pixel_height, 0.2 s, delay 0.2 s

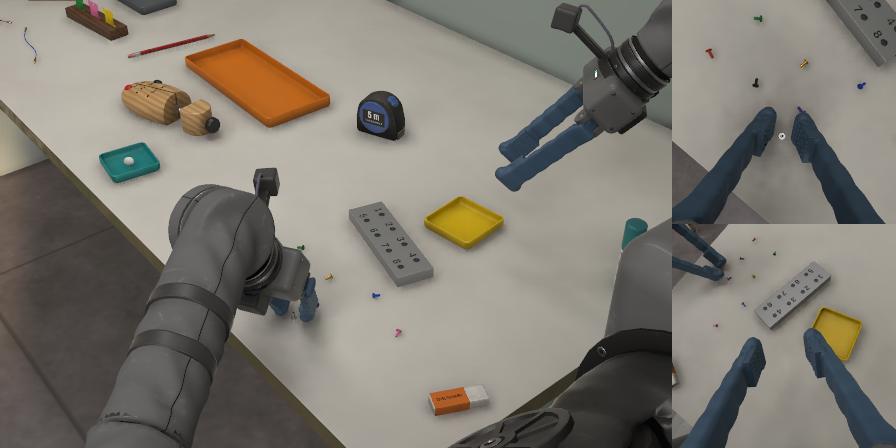R 190 565 876, -66 74 14, 21 0 98, 40. L -73 706 797, 20 83 52, 93 0 -36, 17. Camera 726, -2 59 80, 100 3 0

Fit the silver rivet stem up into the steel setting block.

L293304018500500500500
